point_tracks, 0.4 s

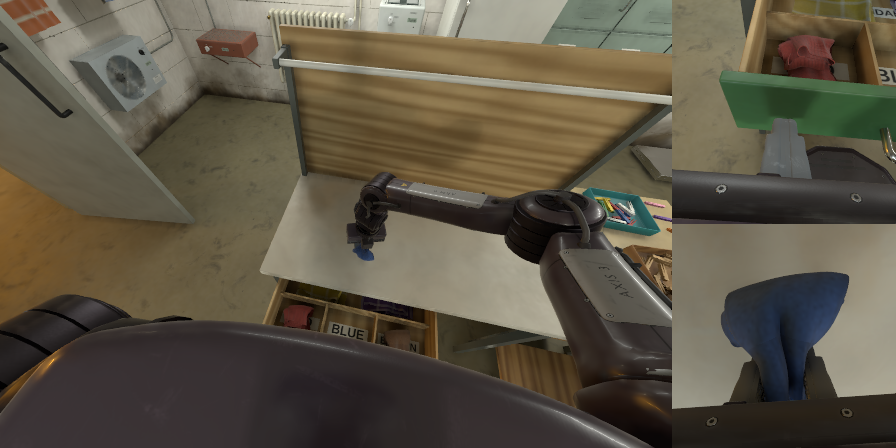R 87 69 748, -1 46 89, 100 -6 4, 27. L -209 423 628, 15 -30 94, 98 17 -11, 0. Base. Head 12 56. Camera 1525, 0 -56 -83
0: (365.7, 228.1, 0.641)
1: (353.9, 244.2, 0.747)
2: (368.0, 243.3, 0.749)
10: (236.3, 422.4, 0.515)
11: (264.0, 374.7, 0.627)
12: (257.3, 372.9, 0.629)
base: (0.000, 0.000, 0.000)
head: (0.201, 0.978)

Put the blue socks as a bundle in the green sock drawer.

0: (363.5, 246.9, 0.607)
1: (351.4, 260.7, 0.713)
2: (366.1, 260.1, 0.715)
10: (236.2, 422.4, 0.515)
11: (263.9, 374.6, 0.627)
12: (257.2, 372.9, 0.629)
